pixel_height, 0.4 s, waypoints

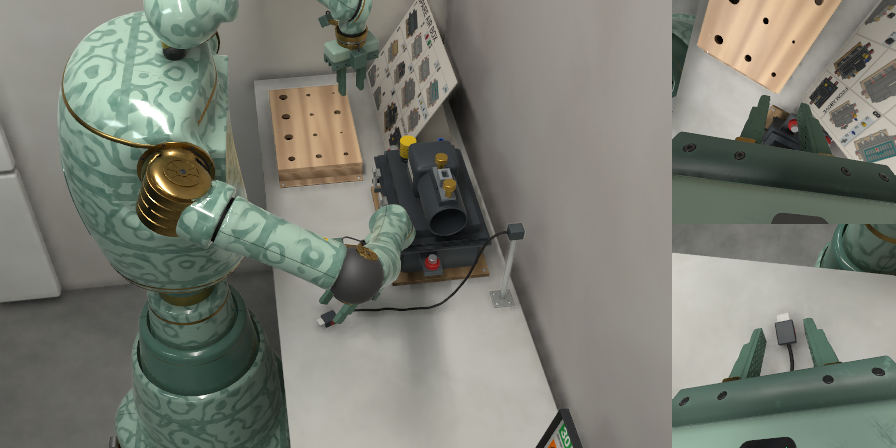R -17 1359 1086, -56 77 -32, -50 0 87, 46. L 25 1175 1572, 0 100 0, 89 0 46, 34. Base. Camera 1397, -1 72 70, 100 1 0

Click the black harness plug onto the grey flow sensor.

R332314018500499499500 B500500500
